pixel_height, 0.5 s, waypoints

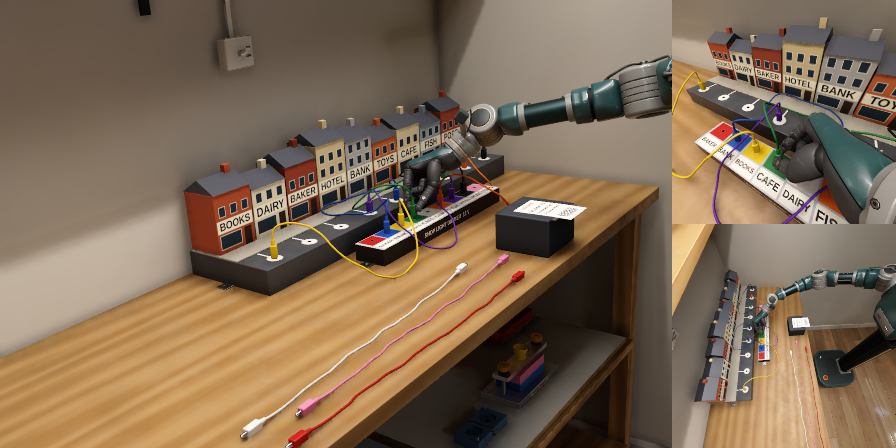R 124 488 1523, -31 81 -50, -89 -6 46, 0, tips 17 37 124, 16 57 126, 7 45 63, -10 43 56, -22 42 51. Base. Camera 550, -3 32 95, 100 8 0

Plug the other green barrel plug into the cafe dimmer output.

R416211049499530499500t502536481i508460476m500500500r500500500l500500500 B500500500
